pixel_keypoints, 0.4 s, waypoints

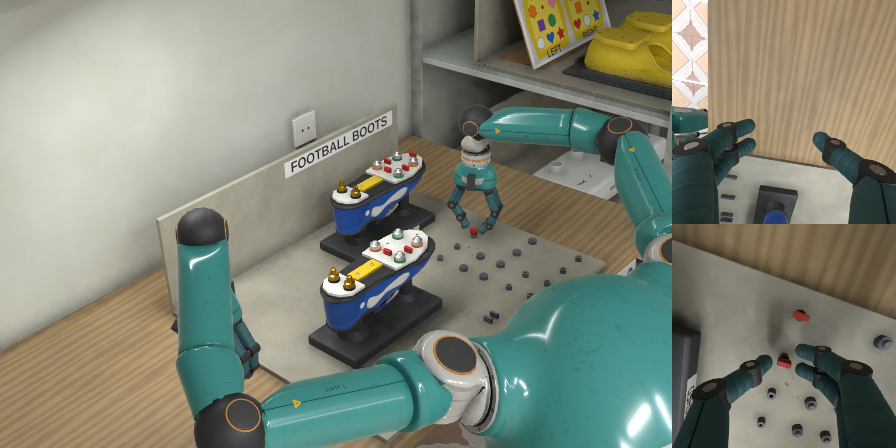R 297 -2 2029, 6 86 50, 92 15 -36, 24, tips 0 -21 145, 12 20 147, -12 20 146. L -172 214 1441, 6 86 51, -81 -25 52, 62, tips 0 40 145, 12 -39 146, -12 -39 147. Base. Camera 1076, -5 -86 -50

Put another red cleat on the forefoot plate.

R638427502625498502648503501t500500500i500500500m500501500 L377612500366694501408722499t500500500i500500500m500500500 B500500500
